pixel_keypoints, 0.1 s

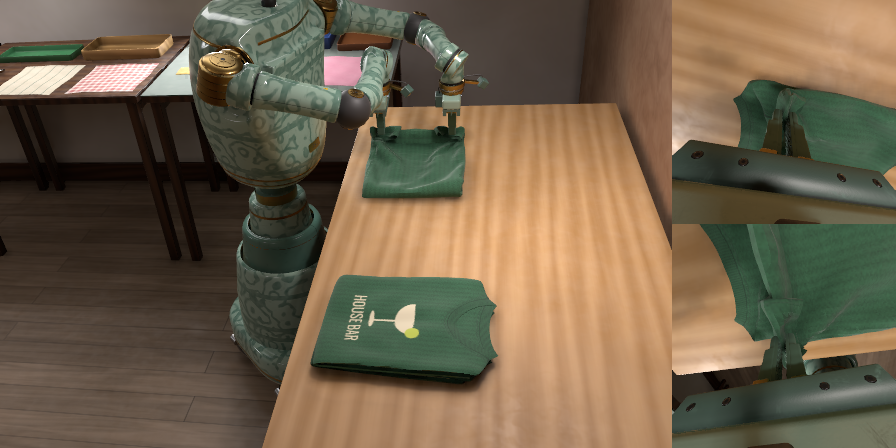R 131 -274 2004, 11 77 63, -15 64 -76, 7. L 328 -269 1964, 11 78 62, -16 63 -76, 7. Base. Camera 993, -10 -82 -56

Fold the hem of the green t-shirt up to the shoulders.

R541306505545357504545362508 L614304505614362508614357504 B500500500
